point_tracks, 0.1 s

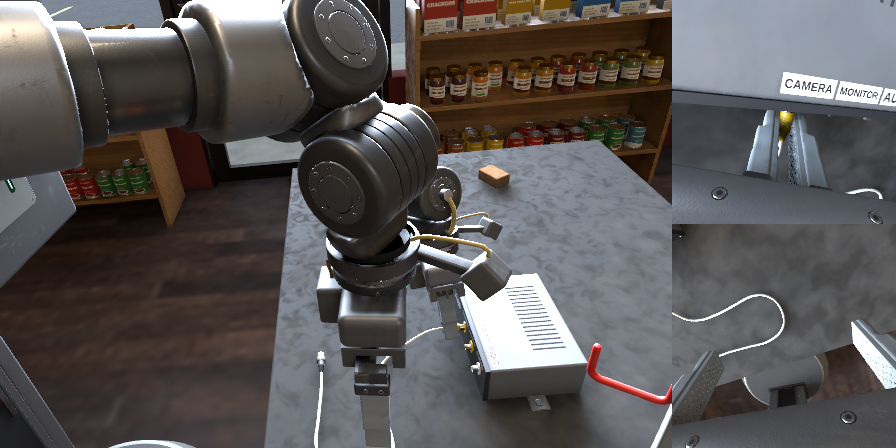R 40 135 450, 9 83 56, -11 56 -82, 110. L 167 151 725, 22 93 28, -4 30 -95, 10. Camera 578, -9 -83 -56
0: (373.4, 269.5, 0.383)
1: (381.5, 320.1, 0.503)
2: (376.5, 437.5, 0.396)
10: (434.9, 251.1, 0.691)
11: (450.6, 331.3, 0.710)
12: (446.9, 321.3, 0.739)

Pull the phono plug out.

0: (371.7, 268.7, 0.383)
1: (380.3, 319.5, 0.503)
2: (375.0, 436.7, 0.396)
10: (424.7, 252.1, 0.691)
11: (439.3, 330.8, 0.715)
12: (437.2, 324.0, 0.734)
